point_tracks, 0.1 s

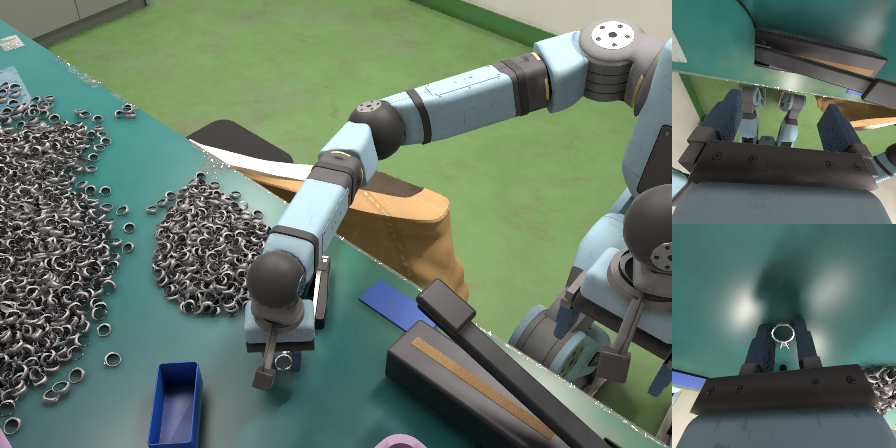R -78 198 1004, 0 72 69, -100 3 -3, 27. L 289 129 702, 0 72 69, -74 -47 48, 94. Camera 851, 0 -72 -69
0: (277.5, 305.0, 0.921)
1: (298.1, 355.6, 1.005)
2: (266.2, 356.8, 1.003)
10: (650.3, 269.1, 0.618)
11: (563.2, 317.5, 0.729)
12: (666.5, 378.5, 0.674)

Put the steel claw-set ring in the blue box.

0: (275.7, 294.6, 0.904)
1: (296.0, 346.3, 0.989)
2: (265.1, 349.0, 0.985)
